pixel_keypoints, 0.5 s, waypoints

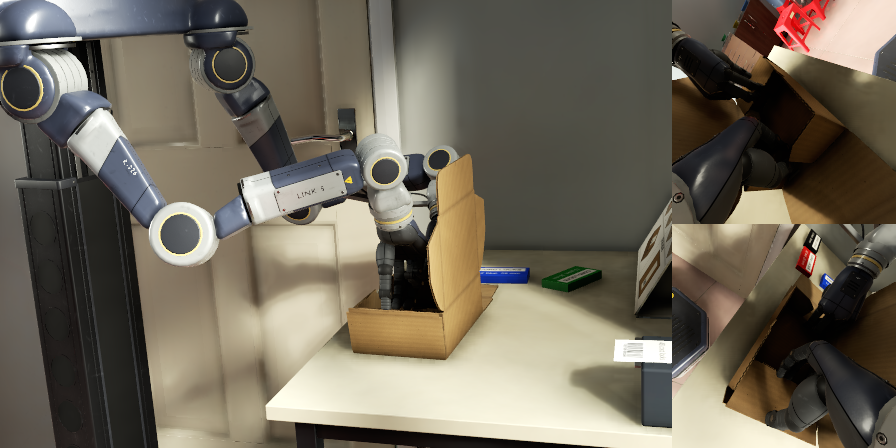R 93 124 1401, -4 100 -6, 45 7 89, 48, tips 13 5 125, 23 66 123, 6 71 122, -10 43 56, -22 42 51. L 196 125 1559, 30 95 9, 45 -22 86, 0, tips 18 -45 122, 22 -61 128, 3 -53 124, -10 -40 64, -22 -39 59. Base. Camera 498, -7 -97 -21

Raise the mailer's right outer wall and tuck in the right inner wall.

R548453456546575483560562474t503521499i500496499m500492500r500500500l500500500 L593514501615609503610615500t498487495i500502501m501511495r500500503l501500501 B500500499
